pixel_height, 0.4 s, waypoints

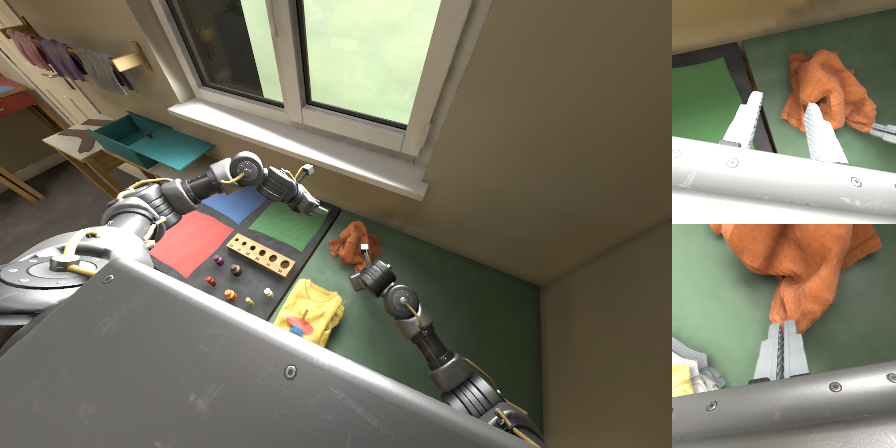R 91 731 325, -7 90 44, 91 -12 40, 3. L -54 580 508, 53 79 31, 55 -4 -83, 44. Base. Head 22 53. Camera 787, 0 80 60, 100 0 0

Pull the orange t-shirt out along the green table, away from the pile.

R361275056500500500502 L319206207 B500500482 E499500
